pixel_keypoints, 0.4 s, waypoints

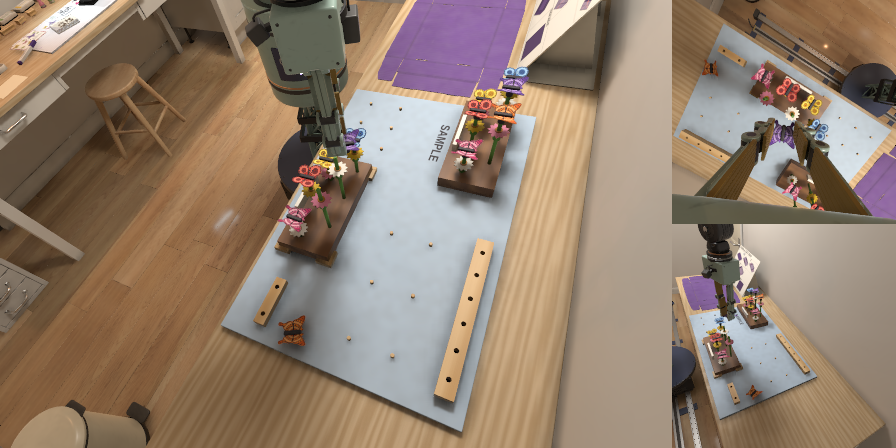R -1 -156 649, 16 54 82, 1 -84 55, 38. Base. Camera 1531, -15 -53 -83

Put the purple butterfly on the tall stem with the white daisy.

R474285559481383559493353544 B500500500
